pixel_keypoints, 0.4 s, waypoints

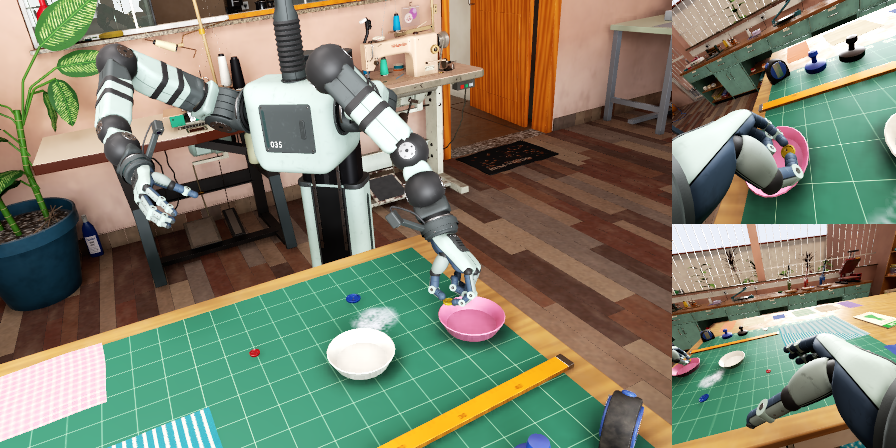R -286 -38 980, 88 47 6, -16 42 -89, 81, tips 13 -10 103, 18 89 104, 3 90 105, -11 90 102. L 188 134 877, -18 97 14, -75 -23 62, 6, tips 15 -25 90, 15 -51 92, 5 -36 57, -9 -34 51. Camera 580, -11 -89 -45

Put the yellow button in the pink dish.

R289423500 L641530497622632491633637496t500497499i500503499m500500500r500500500
